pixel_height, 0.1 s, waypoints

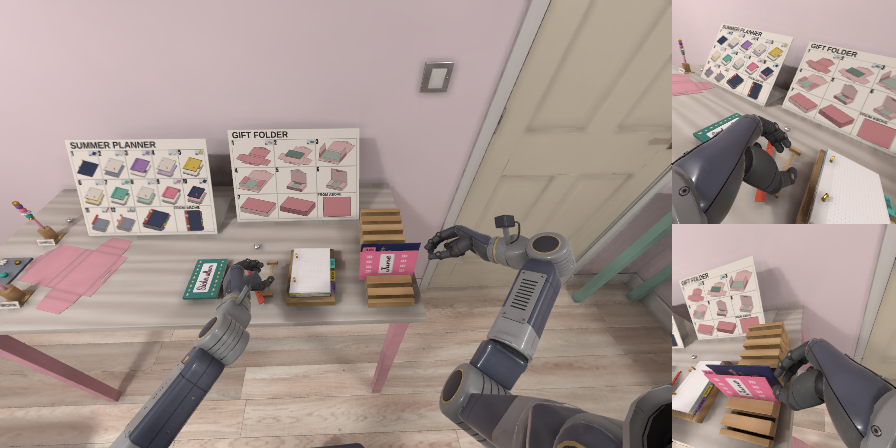R 243 535 439, -77 63 0, 7 9 99, 10, tips 15 35 125, 24 59 125, 6 59 125, -10 41 66, -22 39 60. L -185 582 406, 43 64 63, 75 13 -64, 30, tips 15 -24 124, 24 -69 125, 7 -70 125, -10 -40 66, -21 -39 60. Base. Camera 664, 0 70 71, 100 0 0

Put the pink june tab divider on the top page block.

R429253117503496498499t500500500i499500500m500500500r500500499l500500500 L263273082500500500499t500500500i500500500r500500499l501500499 B500499500
